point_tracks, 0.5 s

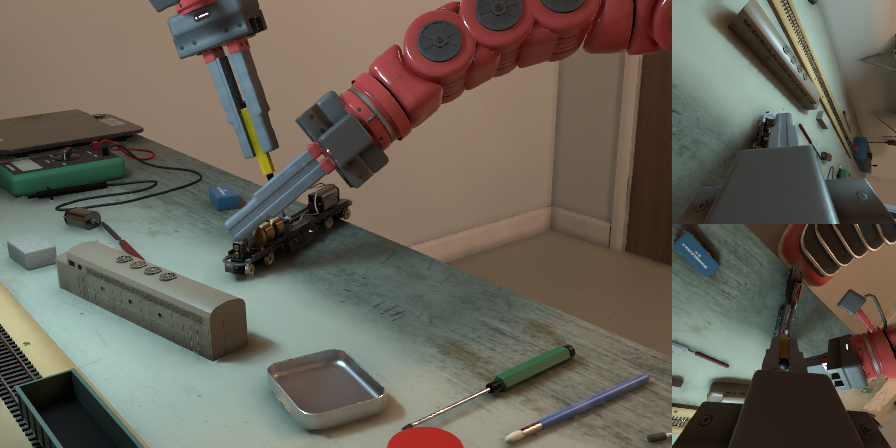R -75 -79 820, 32 93 16, 87 -22 -45, 10. L -84 1 751, -76 65 -7, -63 -76 -14, 0. Camera 1140, -3 -95 -32
0: (215.0, 21.0, 0.801)
1: (244.9, 145.3, 0.827)
2: (270.3, 137.2, 0.814)
10: (342.8, 137.5, 0.760)
11: (233.0, 215.3, 0.750)
12: (247.6, 232.4, 0.753)

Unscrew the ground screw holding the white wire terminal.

0: (214.8, 25.0, 0.800)
1: (248.6, 148.0, 0.824)
2: (266.0, 142.5, 0.815)
10: (342.7, 138.4, 0.760)
11: (233.3, 216.6, 0.751)
12: (248.0, 233.6, 0.753)
